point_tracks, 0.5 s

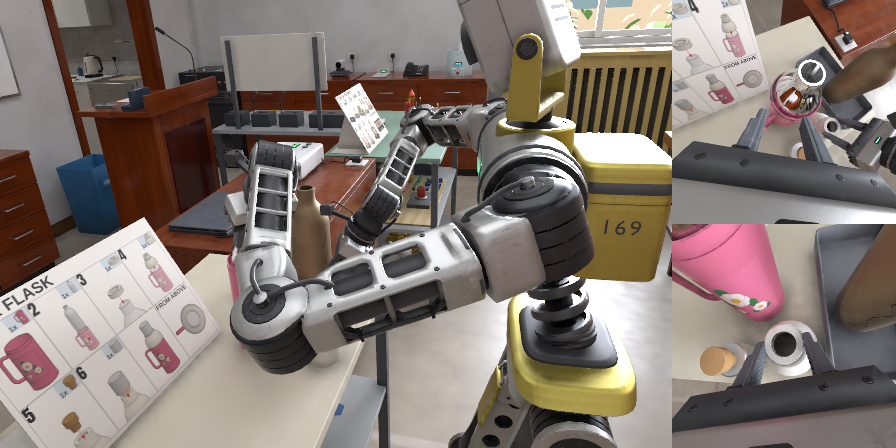R -19 119 1089, -52 77 38, 8 -40 91, 50. L -151 23 922, -27 54 80, 86 -25 46, 47. Base. Camera 1441, -6 -91 -40
0: (355.8, 236.3, 1.043)
1: (324.3, 286.9, 1.057)
2: (327.5, 270.6, 1.121)
10: (262.2, 197.0, 0.827)
11: (268.9, 230.9, 0.938)
12: (234.9, 240.3, 0.907)
base: (0.000, 0.000, 0.000)

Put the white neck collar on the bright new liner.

0: (355.8, 236.3, 1.043)
1: (324.5, 285.7, 1.061)
2: (327.3, 271.7, 1.117)
10: (259.4, 264.0, 0.812)
11: (262.5, 290.6, 0.920)
12: (234.4, 300.1, 0.895)
